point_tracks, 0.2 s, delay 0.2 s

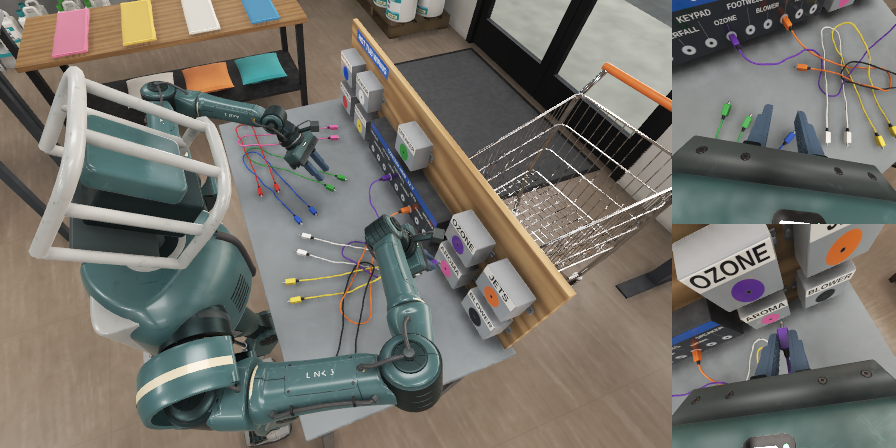R 227 93 906, 63 36 69, 16 81 -56, 14. L -42 -156 1121, 61 62 50, -34 77 -54, 32. Base. Camera 1824, 1 -58 -82
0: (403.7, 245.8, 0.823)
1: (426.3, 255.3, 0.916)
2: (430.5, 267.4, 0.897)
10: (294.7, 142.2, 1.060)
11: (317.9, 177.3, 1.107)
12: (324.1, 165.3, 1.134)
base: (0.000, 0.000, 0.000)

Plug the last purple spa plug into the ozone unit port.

0: (417.1, 235.3, 0.833)
1: (435.9, 243.3, 0.929)
2: (439.9, 250.0, 0.918)
10: (294.8, 142.2, 1.060)
11: (317.9, 177.3, 1.106)
12: (324.2, 165.3, 1.134)
base: (0.000, 0.000, -0.001)
